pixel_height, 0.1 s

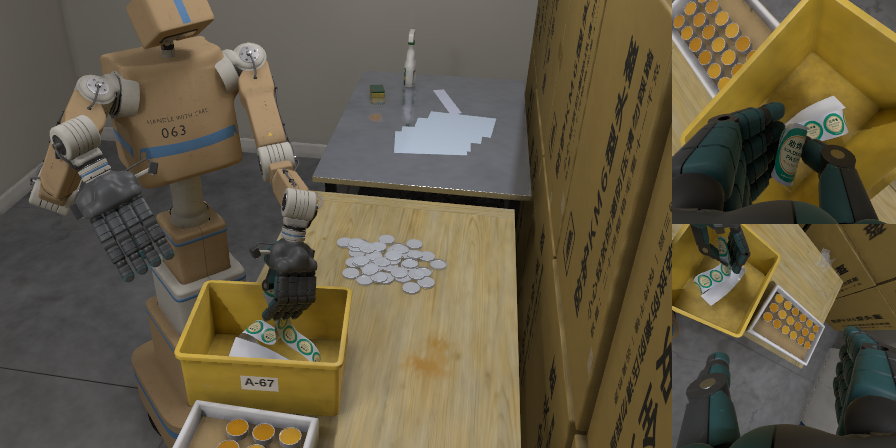R -402 806 1171, 44 85 -29, 30 -44 -85, 156, tips 0 -96 181, 43 93 184, 14 93 184, -14 93 184, -43 93 184. L -149 1088 1336, -20 90 -38, -64 17 75, 0, tips 0 11 179, 43 -9 183, 14 -9 183, -14 -9 183, -43 -9 183. Camera 1301, 0 53 85, 100 1 0

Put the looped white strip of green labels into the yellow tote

R143253494500500500500i500500500m500500500r500500500l500500500 L280318182502500498500t500483491i500507497m500507497r500507497l500507497
